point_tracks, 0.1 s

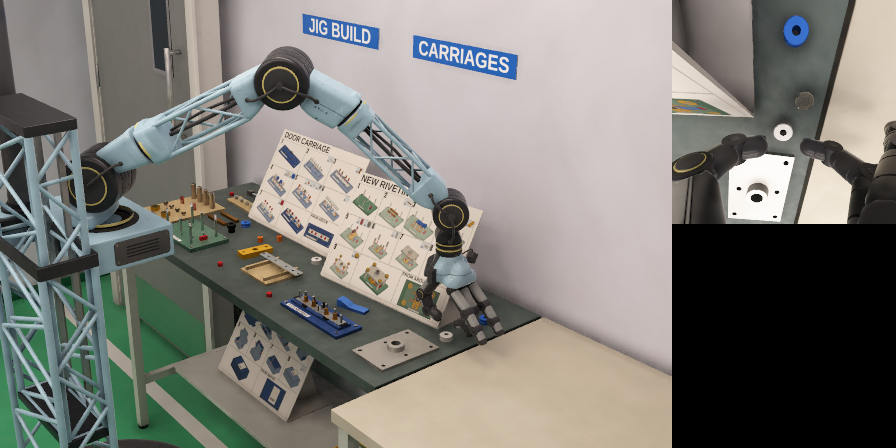R 258 229 2066, 2 94 35, 68 24 -69, 38, tips 0 -32 158, 30 125 157, 0 30 160, -30 124 157. Base. Camera 1011, 0 -93 -36
0: (447.3, 274.4, 2.024)
1: (436.8, 317.9, 2.086)
2: (456.0, 325.8, 2.045)
3: (0.000, -0.032, 0.158)
4: (0.030, 0.125, 0.157)
5: (0.000, 0.030, 0.160)
6: (-0.030, 0.124, 0.157)
base: (0.000, 0.000, 0.000)

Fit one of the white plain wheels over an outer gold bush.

0: (447.3, 275.5, 2.025)
1: (436.8, 319.0, 2.087)
2: (456.0, 326.9, 2.046)
5: (0.000, 0.029, 0.160)
base: (0.000, 0.000, -0.001)
